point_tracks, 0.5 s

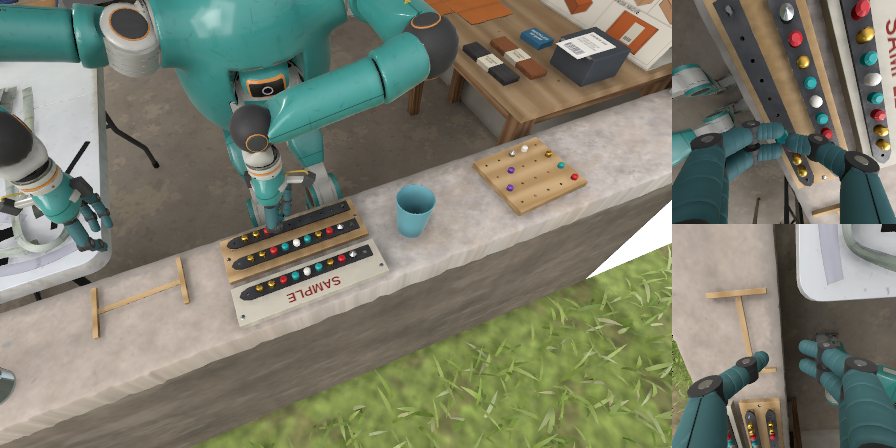R -433 18 693, 6 56 83, -35 -76 54, 33, tips 0 -25 145, 12 24 146, -12 24 147. L -112 -13 769, 6 56 82, -7 83 -56, 1, tips 0 10 130, 12 -8 131, -12 -9 131. Base. Camera 679, -5 -57 -82
0: (55.0, 191.9, 0.594)
1: (99.3, 244.4, 0.679)
2: (98.9, 222.1, 0.707)
3: (0.000, -0.025, 0.145)
4: (0.012, 0.024, 0.146)
5: (-0.012, 0.024, 0.147)
10: (267.8, 177.7, 0.670)
11: (279.2, 221.1, 0.763)
12: (280.8, 212.5, 0.775)
13: (0.000, 0.010, 0.130)
14: (0.012, -0.008, 0.131)
15: (-0.012, -0.009, 0.131)
base: (0.000, 0.000, 0.000)

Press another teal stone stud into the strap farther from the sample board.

0: (55.0, 191.9, 0.594)
1: (99.3, 244.5, 0.679)
2: (98.9, 222.1, 0.707)
3: (0.000, -0.026, 0.145)
10: (263.5, 184.9, 0.684)
11: (275.0, 226.6, 0.777)
12: (276.6, 218.7, 0.788)
13: (0.000, 0.009, 0.128)
14: (0.012, -0.006, 0.130)
15: (-0.012, -0.007, 0.130)
